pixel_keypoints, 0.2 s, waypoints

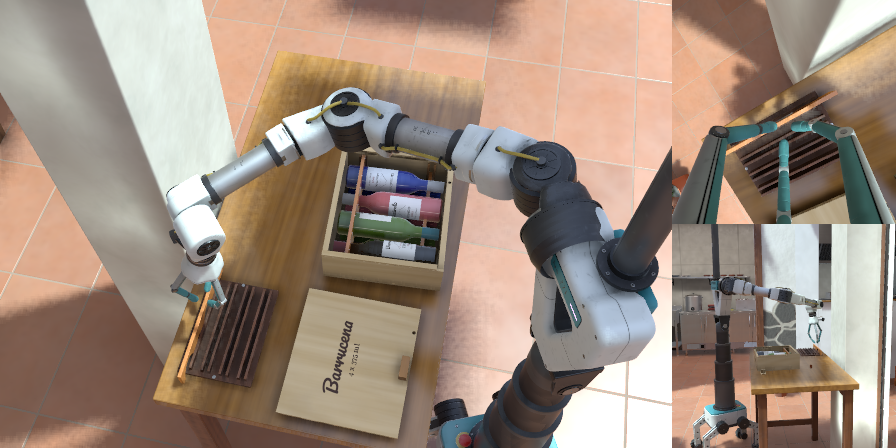R -290 159 1687, -12 49 86, 95 -20 25, 25, tips 0 -19 200, 16 10 200, -16 9 200. Base. Camera 1611, -3 -52 -85

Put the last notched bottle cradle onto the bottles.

R358583498353618501376618495t500500500i500500500m500500500 B500500500
